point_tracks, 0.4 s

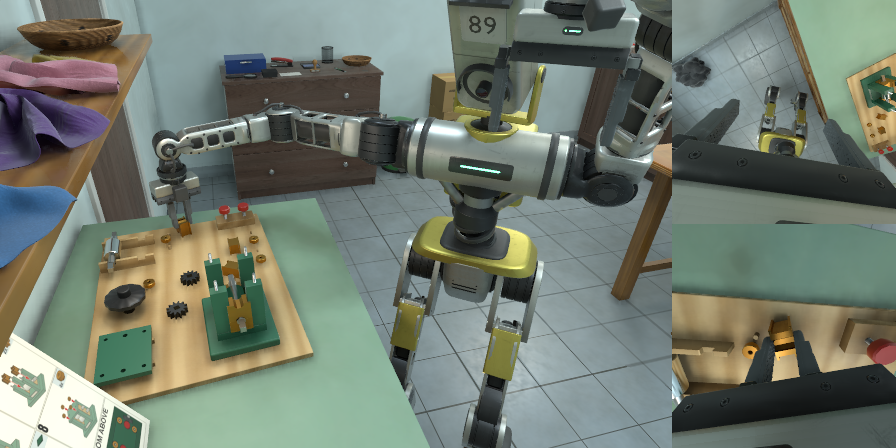R -401 -8 1217, 0 86 52, 80 -31 51, 26. L 247 -113 541, 0 86 51, -91 -21 35, 110. Base. Camera 1486, 0 -86 -51
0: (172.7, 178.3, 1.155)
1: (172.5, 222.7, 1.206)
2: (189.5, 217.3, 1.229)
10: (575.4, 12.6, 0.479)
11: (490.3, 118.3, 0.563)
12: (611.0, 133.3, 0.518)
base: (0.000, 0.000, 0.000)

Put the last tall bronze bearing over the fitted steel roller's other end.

0: (167.5, 153.4, 1.121)
1: (172.7, 198.9, 1.177)
2: (179.9, 196.3, 1.189)
